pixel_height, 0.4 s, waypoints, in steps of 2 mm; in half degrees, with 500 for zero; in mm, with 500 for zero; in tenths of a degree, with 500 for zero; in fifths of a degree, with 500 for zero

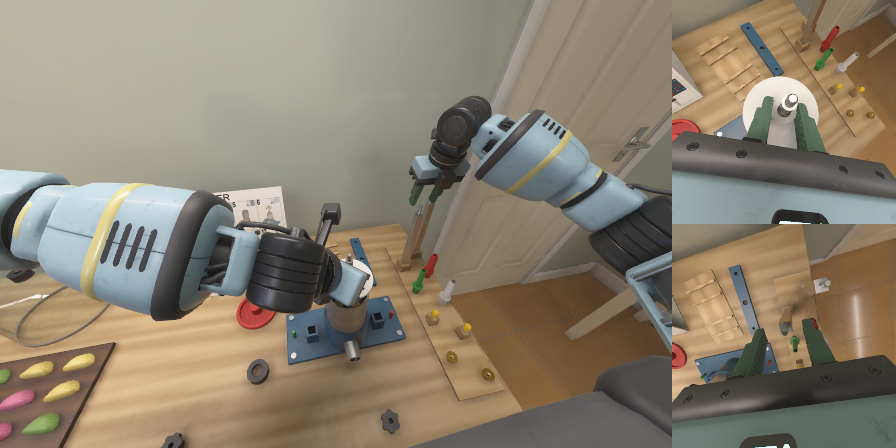R 224 321 484, -4 97 24, 98 0 17, 44. L 23 345 267, 36 74 56, 83 1 -55, 27. Base. Head -12 40. Camera 1360, 0 64 77, 100 0 0

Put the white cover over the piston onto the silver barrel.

R422198520 L347280496500500500492 B500500500 E499500
